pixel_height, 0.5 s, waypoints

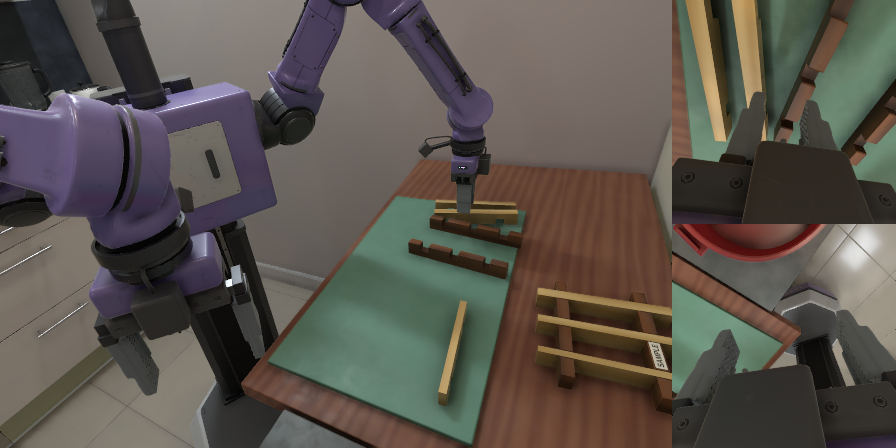R -172 283 247, 0 100 0, -96 1 -29, 94. L 235 439 750, 0 100 0, -44 0 -90, 35. Base. Camera 520, -7 52 85, 99 14 0

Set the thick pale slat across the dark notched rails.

R203356237 L455195082500478501500 B500500500
